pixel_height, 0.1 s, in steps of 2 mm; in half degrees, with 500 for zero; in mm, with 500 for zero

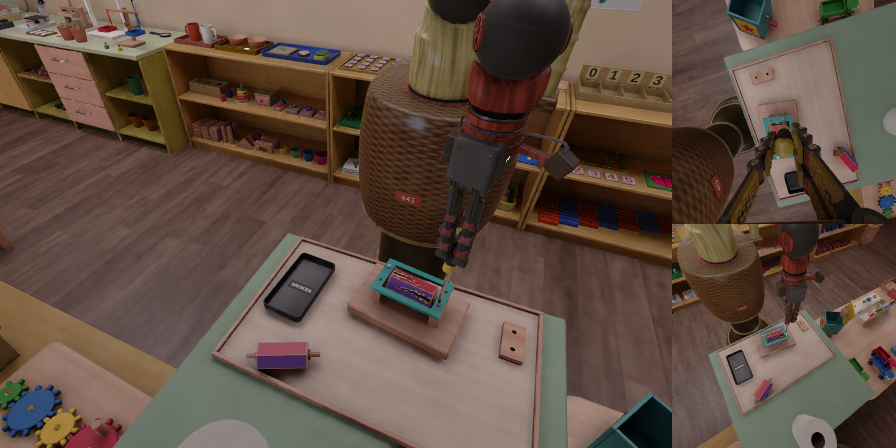R 176 372 391, 0 100 0, -62 0 -79, 24. Camera 1312, 0 65 76, 100 0 0

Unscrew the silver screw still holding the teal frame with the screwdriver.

R457244468500498500491
